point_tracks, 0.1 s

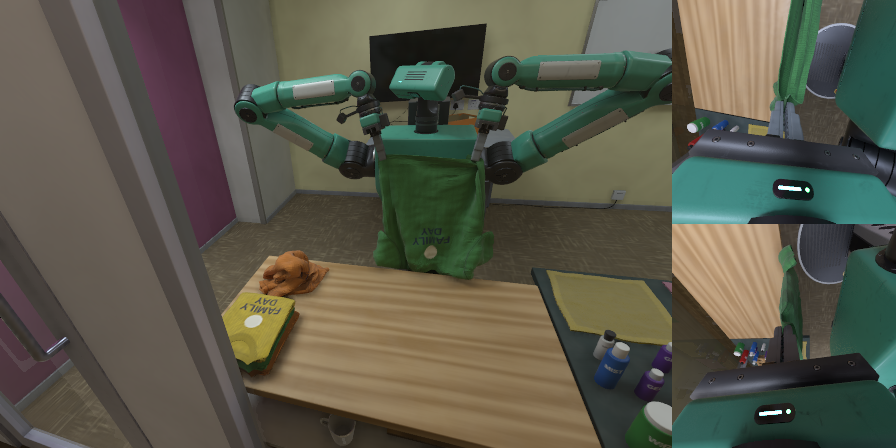R 138 -203 940, 32 92 23, 29 -32 90, 2. L 384 -186 865, -15 92 37, 33 -30 89, 4. Base. Camera 1458, -7 -88 -48
0: (369.7, 114.7, 0.913)
1: (380.8, 155.4, 0.930)
2: (381.9, 154.5, 0.950)
10: (489.5, 109.2, 0.821)
11: (474.6, 154.6, 0.876)
12: (475.2, 155.6, 0.855)
base: (0.000, 0.000, 0.000)

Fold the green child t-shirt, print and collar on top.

0: (368.4, 124.7, 0.913)
1: (379.8, 165.1, 0.932)
2: (380.8, 163.9, 0.950)
10: (488.0, 120.3, 0.822)
11: (473.3, 165.0, 0.876)
12: (473.8, 166.1, 0.858)
